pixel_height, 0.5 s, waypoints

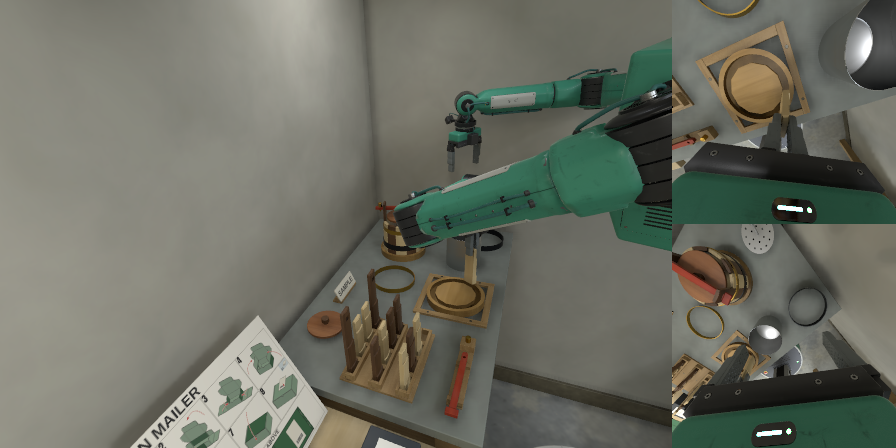R 408 429 1257, 1 100 1, 86 -1 50, 110. L 353 616 979, 0 100 -1, 84 1 54, 10. Base. Camera 770, -5 44 90, 99 11 0

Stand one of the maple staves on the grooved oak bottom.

R463163341500500500500 L470250152501500500490 B500500500
